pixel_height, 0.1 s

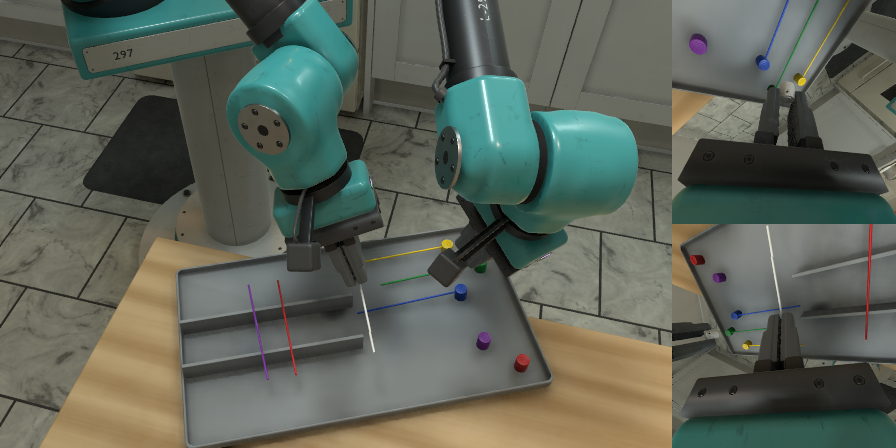R 19 570 428, 34 90 -26, -94 32 -13, 1. L 156 574 458, -21 93 29, -47 -36 80, 13. Camera 659, 0 76 65, 100 0 0

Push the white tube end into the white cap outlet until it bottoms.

R361262094503500492499 L471236091507486510487
